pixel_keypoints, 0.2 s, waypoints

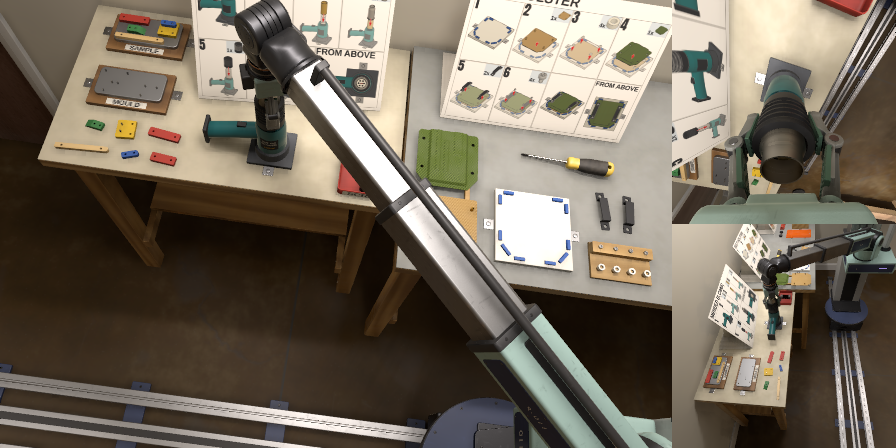R -130 -227 1074, -7 39 92, 22 91 -36, 57. Base. Camera 1860, 7 -39 -92

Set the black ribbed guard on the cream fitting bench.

R430269499420314492447341507 B500500500
